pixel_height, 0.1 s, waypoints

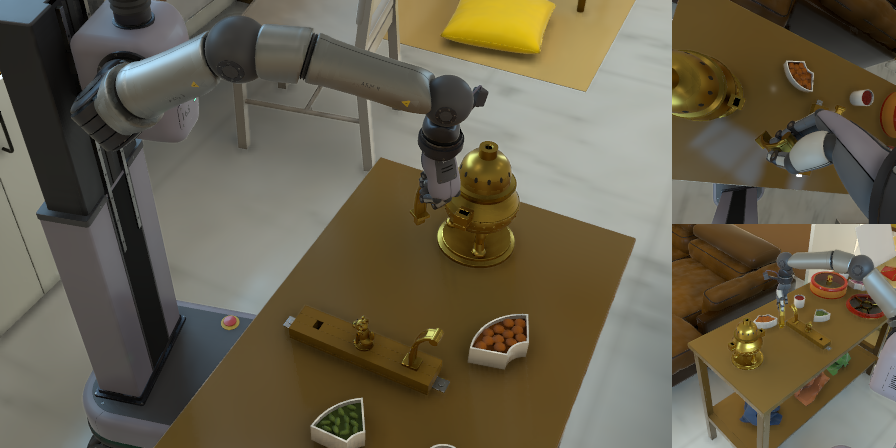R 133 843 977, -32 74 59, 35 67 -65, 4, tips 13 29 105, 20 46 106, 5 45 104, -8 36 49. Base. Camera 1071, -1 69 73, 100 1 0

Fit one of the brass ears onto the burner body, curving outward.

R432182231500523500496t501506497i499497498m500497499r500499501 B500500500
